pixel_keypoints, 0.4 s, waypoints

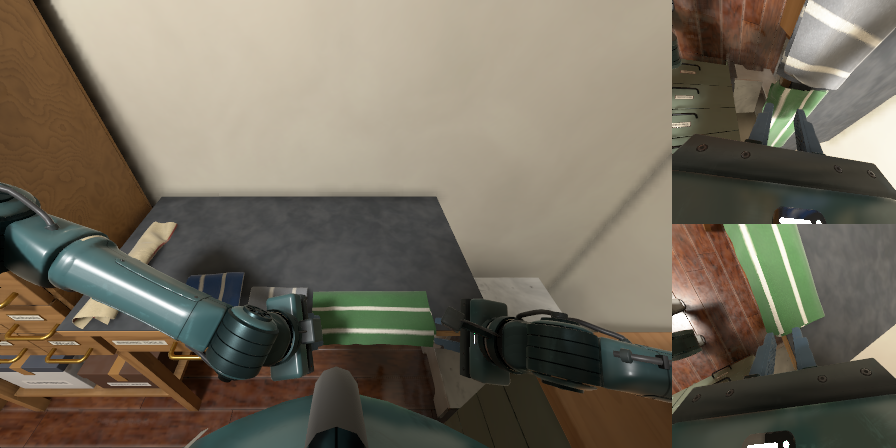R 195 196 496, -26 25 93, 15 -94 30, 24. L -39 193 492, 31 30 90, -16 -92 36, 30. Base. Head 0 42. Camera 1379, 0 -74 -67

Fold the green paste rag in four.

R680649474621659479622621480 L428650442464625456467669454
